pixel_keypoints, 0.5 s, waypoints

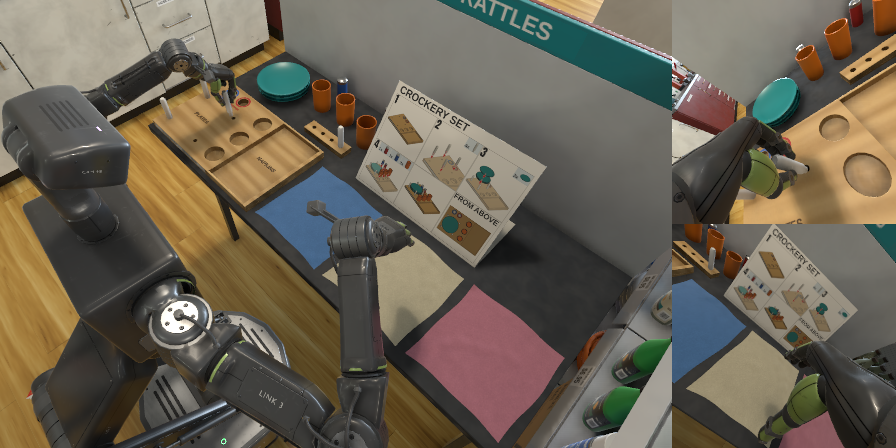R 84 62 873, -1 58 82, 65 -62 45, 96, tips 15 -12 123, 21 106 124, 4 106 125, -13 107 122, -28 104 102. L -333 -383 1301, 1 57 82, -66 62 -42, 9, tips 15 -28 124, 24 -54 126, 6 -51 125, -10 -43 56, -22 -42 51. Base. Camera 1753, 0 -57 -82

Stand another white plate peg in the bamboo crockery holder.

R545493500 L383265504390318505395313502t501488497i498507497m500505497r499500500l500500500 B500500500
